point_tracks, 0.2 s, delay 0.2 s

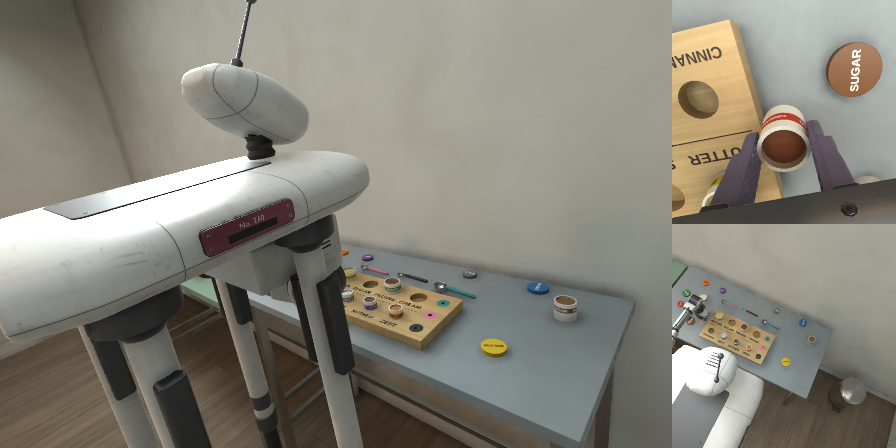R -72 161 1365, 17 93 32, -72 -10 68, 39. Base. Camera 649, -16 -94 -31
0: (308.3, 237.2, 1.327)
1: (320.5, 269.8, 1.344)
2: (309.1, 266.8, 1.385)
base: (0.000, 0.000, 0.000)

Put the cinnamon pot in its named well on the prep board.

0: (316.5, 243.2, 1.256)
1: (327.9, 277.5, 1.277)
2: (317.9, 274.8, 1.310)
